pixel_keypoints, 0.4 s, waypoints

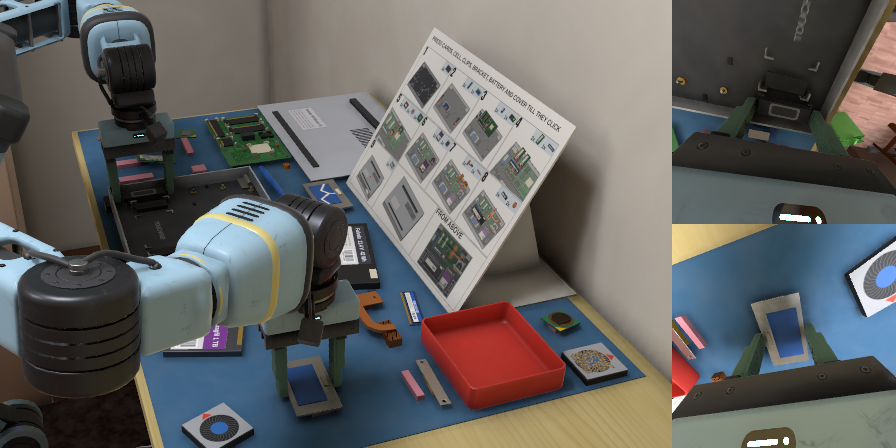R -33 187 1107, 0 87 50, -96 14 -26, 55. L -316 -57 1506, 0 87 50, -94 17 -30, 75. Base. Camera 734, 1 -87 -50

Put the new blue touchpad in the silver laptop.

R468557481498677482441693483 L298312490278421491333408490 B500500500
